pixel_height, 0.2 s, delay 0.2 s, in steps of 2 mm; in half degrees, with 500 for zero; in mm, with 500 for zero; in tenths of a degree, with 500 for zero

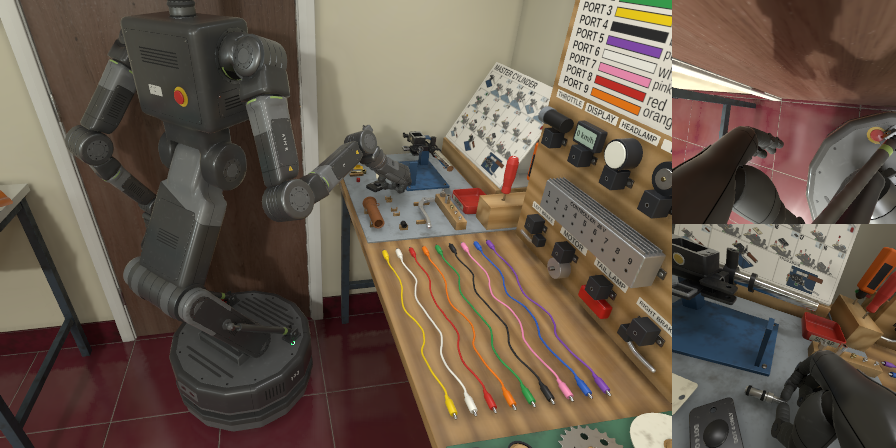R 182 640 1202, 6 96 28, 100 -4 -7, 0, tips 18 36 106, 19 54 108, 7 44 64, -10 41 58, -22 41 52. L -613 952 1264, 38 83 -40, 71 -54 -44, 96, tips 15 12 123, 21 -106 124, 4 -106 125, -13 -107 122, -28 -104 102. Base. Camera 1484, 0 54 84, 100 0 0

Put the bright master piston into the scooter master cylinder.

R404166453502491468501t500503499i500497498m500500502r499501500l500500501 L166259266i500500500m500500500 B500500500
